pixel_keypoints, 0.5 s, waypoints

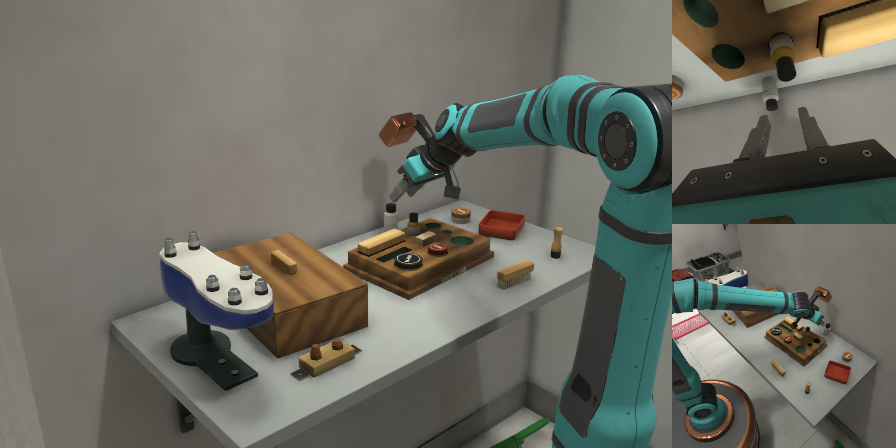R 145 -67 1519, -43 51 75, -75 27 -61, 40. Camera 640, -2 -92 -38

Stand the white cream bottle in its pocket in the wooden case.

R588419544563444544544455541
